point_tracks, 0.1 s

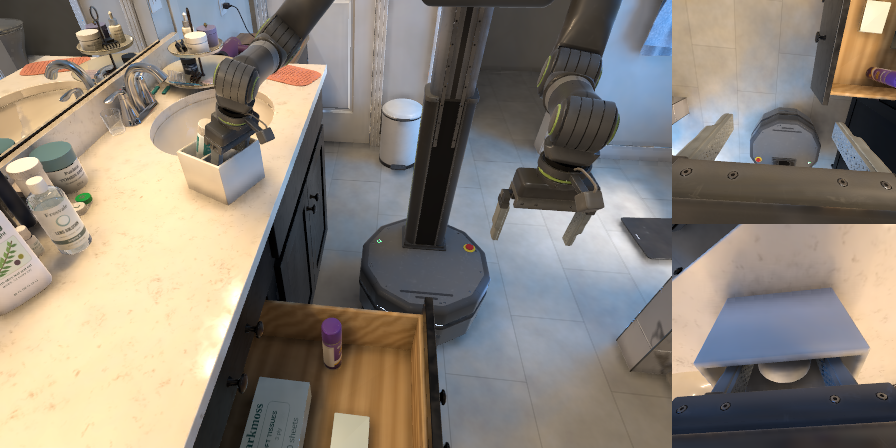R -236 -138 873, -27 57 77, -54 58 -62, 65. L 336 18 673, 1 73 68, -99 -7 10, 110. Camera 943, -2 -74 -68
0: (232.5, 118.5, 0.780)
1: (241.8, 151.7, 0.899)
2: (214.7, 170.1, 0.847)
10: (557.1, 176.3, 0.592)
11: (491.9, 230.4, 0.680)
12: (571.0, 236.2, 0.667)

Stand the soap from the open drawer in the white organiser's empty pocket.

0: (232.5, 118.4, 0.781)
1: (242.2, 151.4, 0.900)
2: (214.4, 170.3, 0.846)
10: (557.2, 176.2, 0.591)
11: (492.0, 230.3, 0.680)
12: (571.1, 236.1, 0.667)
